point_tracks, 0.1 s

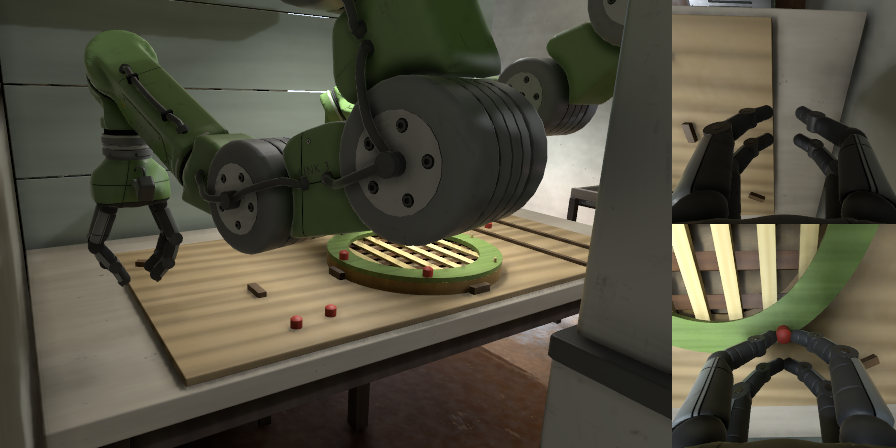R 3 -2 1130, -3 97 25, -85 11 -51, 13, tips 18 -14 146, 18 15 147, -18 5 145, -18 -6 145. L -265 59 683, -3 97 26, -85 11 -51, 24, tips 19 20 146, 18 -20 147, -18 -20 146, -18 20 147. Base. Camera 350, 3 -97 -25
0: (337.8, 167.9, 1.100)
1: (342.7, 221.1, 1.139)
2: (330.0, 222.7, 1.122)
3: (0.018, -0.014, 0.146)
4: (0.018, 0.015, 0.147)
5: (-0.018, 0.005, 0.145)
6: (-0.018, -0.006, 0.145)
10: (129.4, 178.5, 0.652)
11: (118.5, 270.1, 0.671)
12: (153.2, 264.9, 0.694)
13: (0.019, 0.020, 0.146)
14: (0.018, -0.020, 0.147)
15: (-0.018, -0.020, 0.146)
16: (-0.018, 0.020, 0.147)
base: (0.000, 0.000, 0.000)

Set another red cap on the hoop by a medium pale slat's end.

0: (337.7, 168.5, 1.101)
1: (340.1, 222.0, 1.136)
2: (332.4, 223.1, 1.126)
3: (0.018, -0.012, 0.145)
4: (0.018, 0.011, 0.146)
5: (-0.018, 0.002, 0.144)
6: (-0.018, -0.003, 0.144)
10: (129.3, 178.6, 0.652)
11: (118.3, 270.2, 0.671)
12: (153.3, 264.9, 0.694)
14: (0.018, -0.021, 0.147)
15: (-0.018, -0.019, 0.146)
